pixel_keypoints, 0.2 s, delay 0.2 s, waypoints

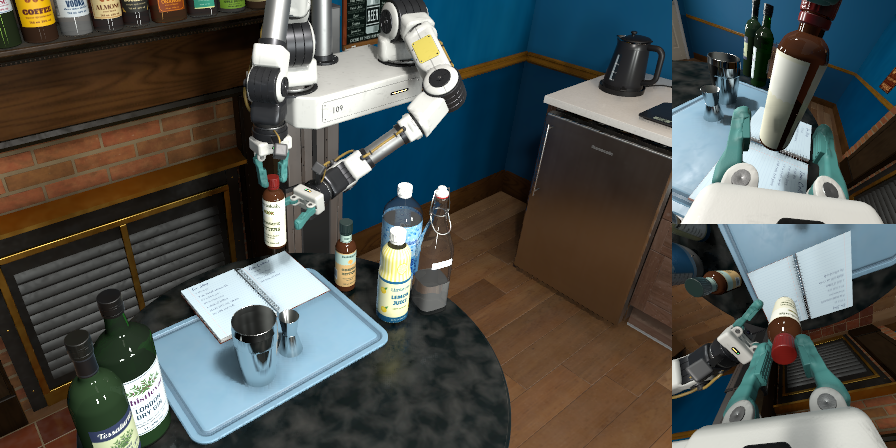R -129 -95 1160, -1 84 54, -83 30 -47, 25. L -111 -17 1241, -64 50 -58, -76 -36 54, 69. Camera 840, 1 -84 -55

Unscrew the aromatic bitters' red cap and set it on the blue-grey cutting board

R433347499440427494431430504 L474460481422489481451512481
